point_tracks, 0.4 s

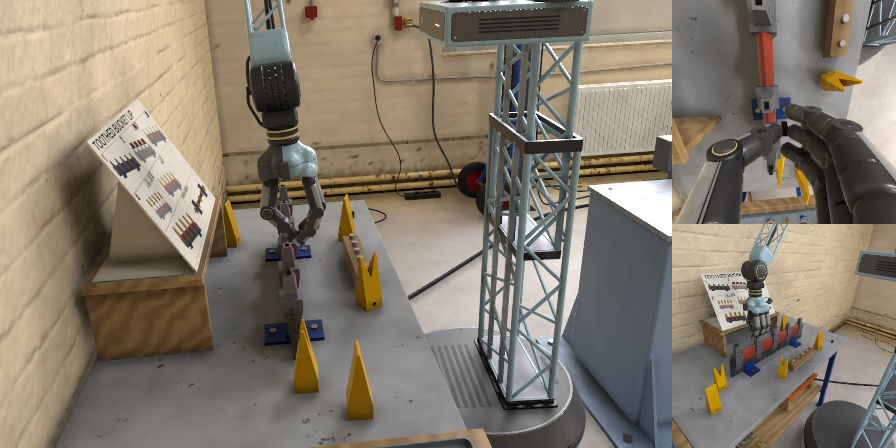R -76 9 1174, 12 92 37, 99 -13 -1, 5, tips 0 -14 176, 30 9 177, 0 14 178, -30 6 177. Camera 660, -4 -93 -37
0: (287.4, 169.6, 1.130)
1: (290.4, 228.5, 1.174)
2: (302.8, 226.9, 1.174)
3: (0.000, -0.014, 0.176)
4: (0.030, 0.009, 0.177)
5: (0.000, 0.014, 0.178)
6: (-0.030, 0.006, 0.177)

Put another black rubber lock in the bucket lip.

0: (273.2, 158.4, 1.146)
1: (278.7, 216.8, 1.190)
2: (288.6, 215.2, 1.190)
3: (0.000, -0.011, 0.175)
5: (0.000, 0.011, 0.177)
